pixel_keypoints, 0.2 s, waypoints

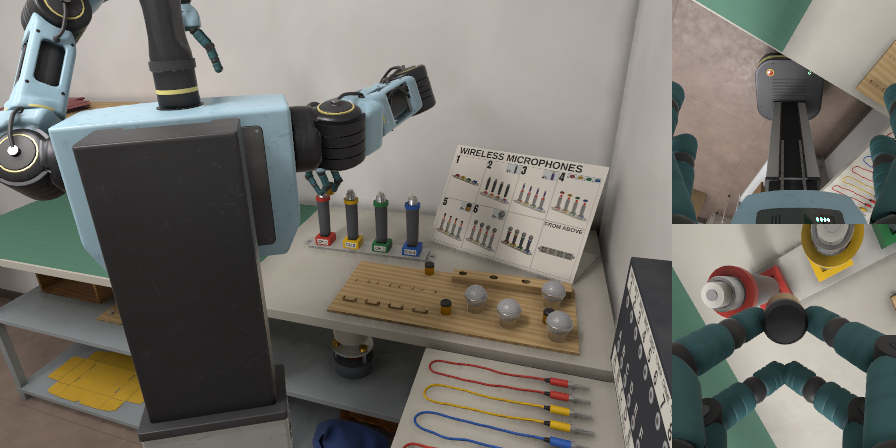R -31 -100 1364, 14 74 66, 66 43 -62, 18, tips 19 -16 130, 19 18 131, -19 5 126, -19 -5 127. L -335 -355 1109, 6 91 40, 99 -11 11, 112, tips 19 66 131, 19 -66 131, -19 -66 131, -19 66 131. Base. Camera 1441, -6 -91 -40

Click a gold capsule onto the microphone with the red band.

R477381515479432513485436521t500521491i500468483m500482490r500518490 L343181500382263500324270500 B500500500
